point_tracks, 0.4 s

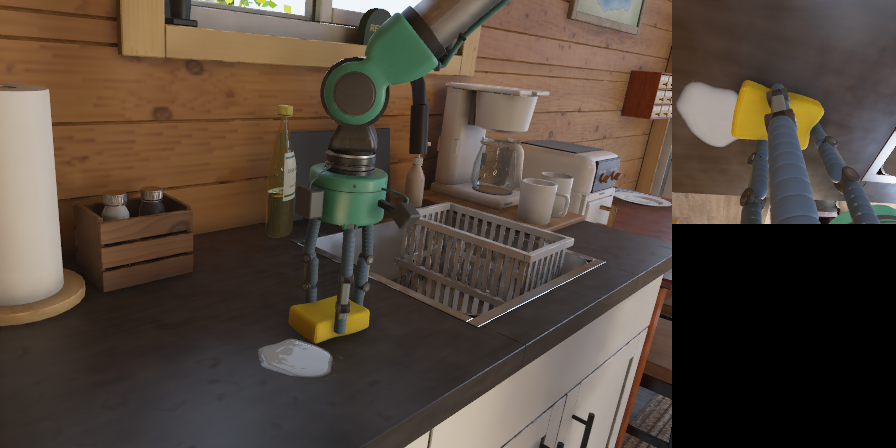R 0 119 751, -9 95 31, -14 -32 94, 61. Camera 524, 8 -95 -30
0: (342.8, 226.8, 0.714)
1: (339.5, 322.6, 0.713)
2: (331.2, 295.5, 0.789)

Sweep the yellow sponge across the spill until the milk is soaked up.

0: (321.5, 238.7, 0.696)
1: (317.5, 336.9, 0.695)
2: (311.2, 308.0, 0.771)
